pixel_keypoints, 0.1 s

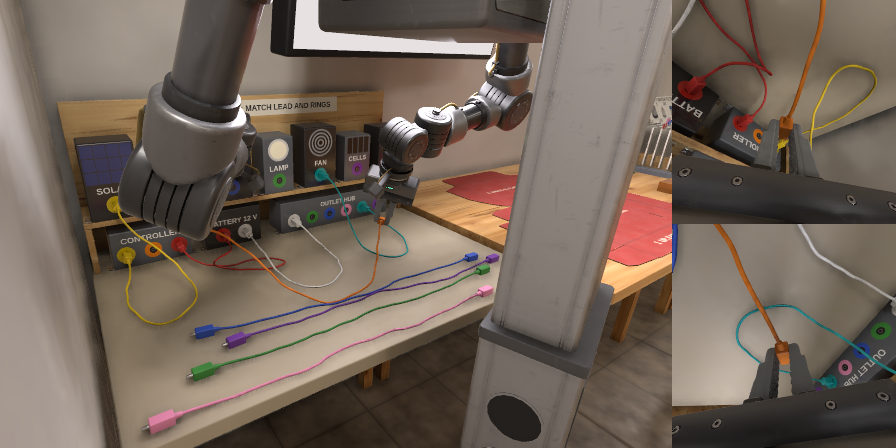R 108 -15 957, -12 72 69, -93 -32 17, 14. L -277 1 817, -39 83 39, -30 29 -91, 14. Base. Camera 437, 2 -93 -38

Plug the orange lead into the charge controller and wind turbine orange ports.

R547419495537484493529481488 L366420501351501521358496504 B500500500
